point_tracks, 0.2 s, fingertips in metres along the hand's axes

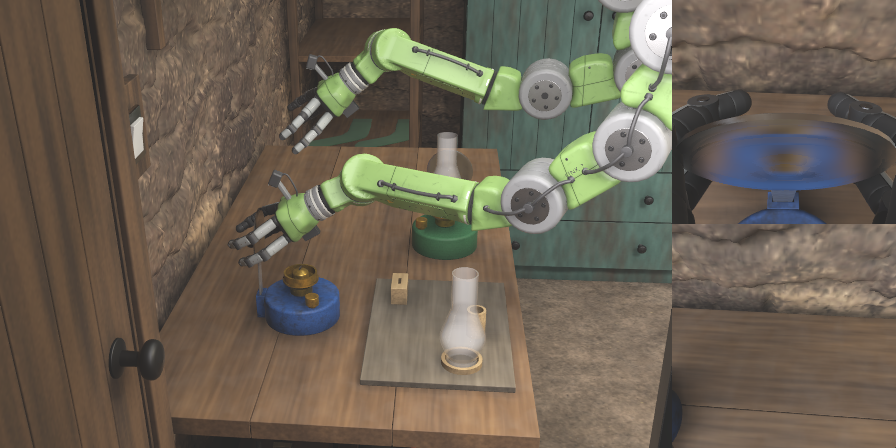R -90 -191 1692, -76 57 30, 3 -43 90, 126, tips 19 -90 136, 18 90 136, -18 90 136, -18 -90 136. L -167 36 1513, -84 44 30, 10 -43 90, 48, tips 18 35 146, 18 -29 145, -18 -35 146, -18 37 146. Base. Camera 825, -3 -90 -43
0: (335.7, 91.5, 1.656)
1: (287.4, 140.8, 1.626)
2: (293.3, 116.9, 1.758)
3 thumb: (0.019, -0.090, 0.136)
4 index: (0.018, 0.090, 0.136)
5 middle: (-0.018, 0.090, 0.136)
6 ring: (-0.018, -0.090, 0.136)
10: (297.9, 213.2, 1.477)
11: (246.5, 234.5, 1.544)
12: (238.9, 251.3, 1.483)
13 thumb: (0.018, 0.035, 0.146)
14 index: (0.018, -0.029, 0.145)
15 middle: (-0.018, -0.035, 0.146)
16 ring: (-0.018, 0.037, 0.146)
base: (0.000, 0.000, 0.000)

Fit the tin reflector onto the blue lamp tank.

10: (299.1, 223.9, 1.486)
11: (247.1, 246.4, 1.546)
12: (241.3, 259.8, 1.499)
13 thumb: (0.018, 0.032, 0.146)
14 index: (0.018, -0.026, 0.146)
15 middle: (-0.018, -0.027, 0.145)
16 ring: (-0.018, 0.028, 0.146)
